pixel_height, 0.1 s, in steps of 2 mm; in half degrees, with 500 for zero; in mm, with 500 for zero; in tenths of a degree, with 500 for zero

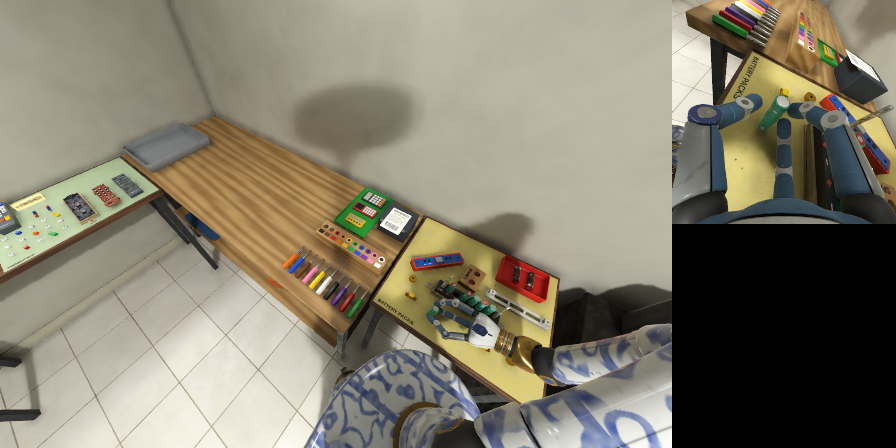R 304 676 226, -71 34 61, 66 3 75, 26, tips 0 -36 146, 11 7 146, -12 7 147. Base. Camera 1505, 0 77 63, 100 0 0

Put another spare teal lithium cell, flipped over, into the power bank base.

R438307415493500493501t500500500i500500500m499501500 B500500500
